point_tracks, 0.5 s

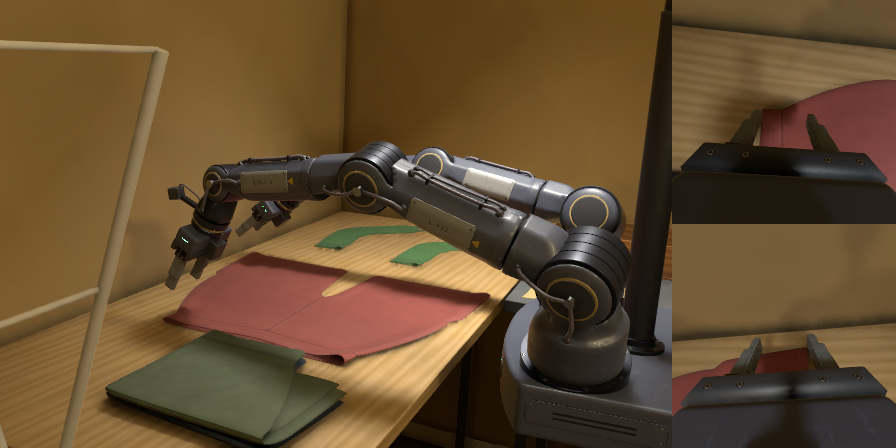R -218 10 1738, -70 53 48, 46 -19 87, 65. L -295 103 1342, -44 80 41, 46 -20 87, 65. Base. Camera 507, 3 -97 -23
0: (279.9, 201.2, 1.680)
1: (238.7, 230.3, 1.701)
2: (257.7, 223.7, 1.775)
10: (206.0, 227.0, 1.292)
11: (197.2, 270.3, 1.379)
12: (169.0, 281.9, 1.305)
base: (0.000, 0.000, 0.000)

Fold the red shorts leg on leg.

0: (281.8, 212.3, 1.687)
1: (240.5, 241.3, 1.706)
2: (258.8, 234.2, 1.781)
10: (204.8, 240.0, 1.299)
11: (196.2, 282.3, 1.386)
12: (168.0, 294.5, 1.312)
